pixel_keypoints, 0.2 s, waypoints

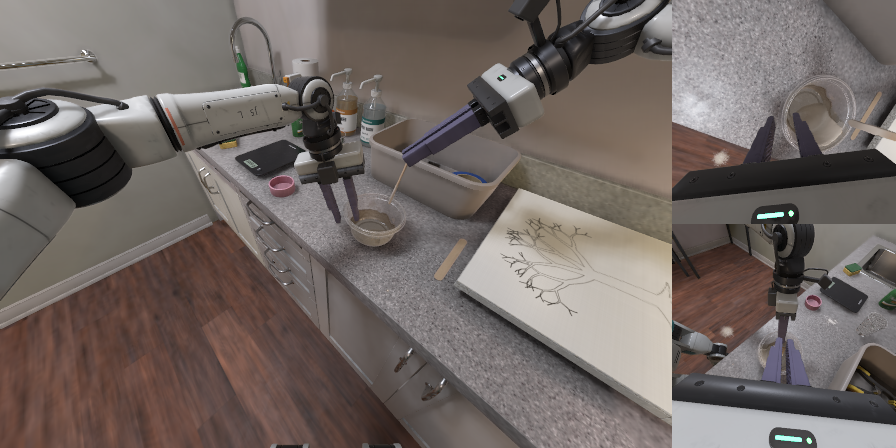R 136 -124 404, -70 40 59, 20 -69 69, 8. L 26 -20 533, 26 70 66, 96 -11 -26, 34. Base. Head 0 45. Camera 414, 0 -71 -71

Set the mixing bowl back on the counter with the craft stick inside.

R642336522573408524573400510 L495417487520480489498484490 B500500500 E502500
